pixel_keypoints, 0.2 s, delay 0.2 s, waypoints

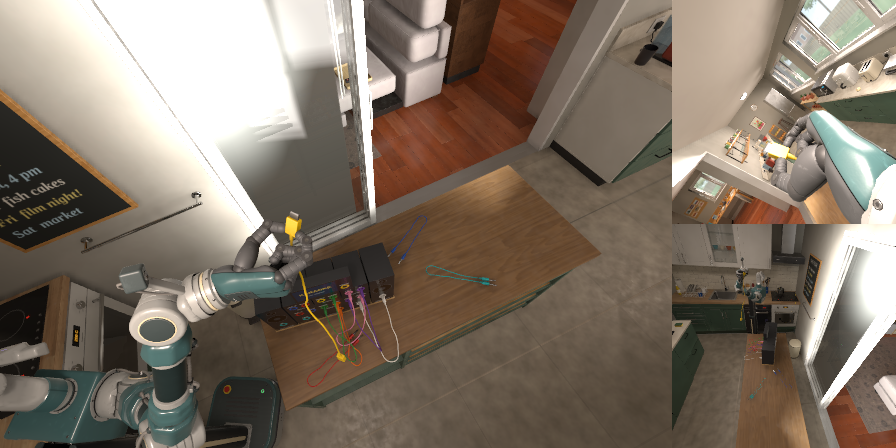R -58 4 450, 52 -78 35, 84 39 -38, 7, tips 19 31 107, 18 61 109, 7 45 63, -10 43 56, -22 41 51. Base. Camera 2213, -14 -52 -84

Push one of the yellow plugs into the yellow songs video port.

R410607500454499498465506504t501515492i504484490m500500500r500500500l500500500 B400527446
